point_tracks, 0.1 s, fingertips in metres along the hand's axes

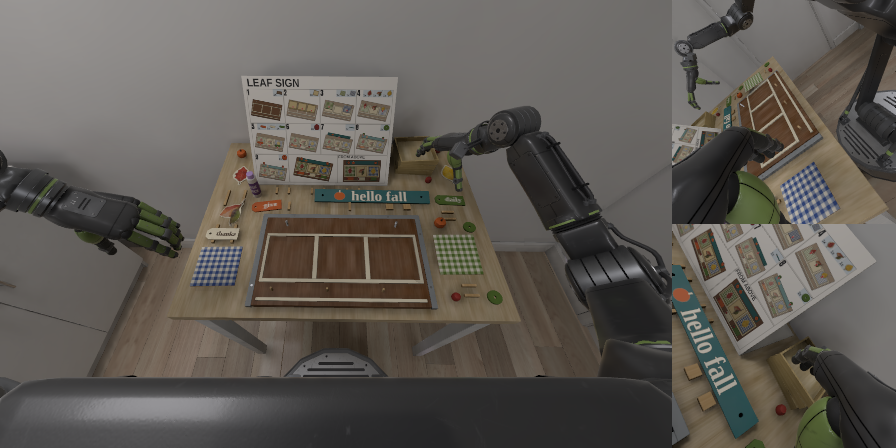R 273 -141 682, 4 56 83, -47 -72 51, 96, tips 15 -29 113, 21 122 114, 4 123 115, -13 123 111, -29 119 91. L -361 49 471, 0 56 83, -100 -1 1, 96, tips 15 12 123, 21 -106 124, 4 -106 125, -13 -107 122, -28 -104 102. Base. Head 0 56. Camera 1408, 0 -56 -83
0: (451.9, 132.6, 0.582)
1: (451.7, 184.6, 0.652)
2: (422.5, 157.9, 0.711)
3 thumb: (0.015, -0.029, 0.113)
4 index: (0.021, 0.122, 0.114)
5 middle: (0.004, 0.123, 0.115)
6 ring: (-0.013, 0.123, 0.111)
7 little: (-0.029, 0.119, 0.091)
10: (88.0, 210.6, 0.371)
11: (109.7, 248.9, 0.472)
12: (171.6, 249.5, 0.470)
13 thumb: (0.015, 0.012, 0.123)
14 index: (0.021, -0.106, 0.124)
15 middle: (0.004, -0.106, 0.125)
16 ring: (-0.013, -0.107, 0.122)
17 little: (-0.028, -0.104, 0.102)
base: (0.000, 0.000, 0.000)
head: (0.000, 0.976)

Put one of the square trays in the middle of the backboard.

0: (440.6, 126.1, 0.614)
1: (439.2, 177.4, 0.682)
2: (417.5, 150.5, 0.744)
3 thumb: (0.015, -0.030, 0.113)
7 little: (-0.029, 0.120, 0.090)
10: (87.8, 210.7, 0.371)
11: (109.6, 249.0, 0.472)
12: (171.6, 249.5, 0.470)
head: (0.002, 0.977)
